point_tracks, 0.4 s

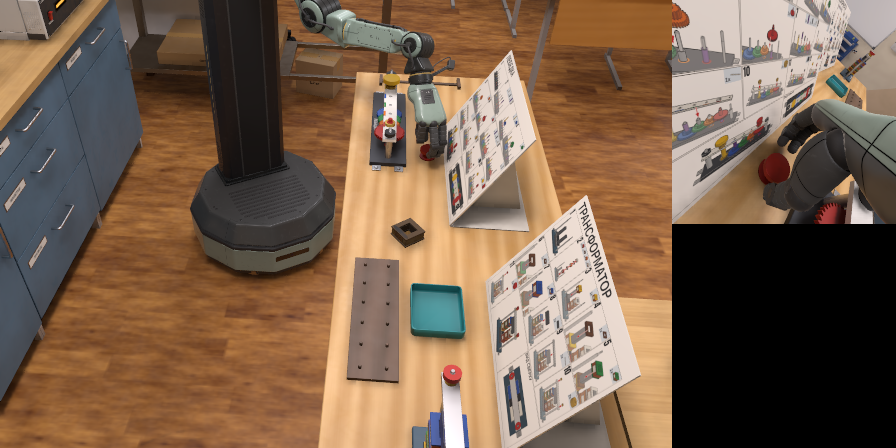R 255 -218 1779, -2 75 66, 20 65 -73, 59, tips 20 17 149, 31 95 150, 8 95 149, -13 48 80. Base. Camera 1053, 2 -75 -66
0: (433.5, 105.0, 1.700)
1: (424.0, 135.2, 1.808)
2: (432.9, 151.4, 1.751)
3: (0.020, 0.017, 0.149)
4: (0.031, 0.095, 0.150)
5: (0.008, 0.095, 0.149)
6: (-0.013, 0.048, 0.080)
base: (0.000, 0.000, 0.000)

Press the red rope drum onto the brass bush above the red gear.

0: (433.1, 108.8, 1.707)
1: (424.5, 140.0, 1.811)
2: (431.5, 153.4, 1.763)
3: (0.019, 0.024, 0.149)
4: (0.031, 0.087, 0.150)
5: (0.008, 0.088, 0.150)
